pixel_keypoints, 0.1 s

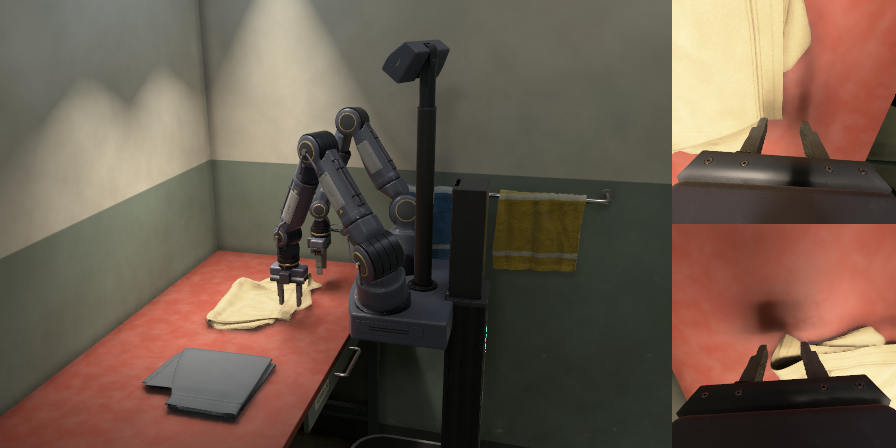R -51 154 2302, 2 95 31, -23 31 -92, 47. L -143 243 2060, 2 95 32, 96 8 -28, 47. Base. Camera 1768, -2 -95 -32

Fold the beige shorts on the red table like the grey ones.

R483519501488562501480571502 L452563501464617501444614501
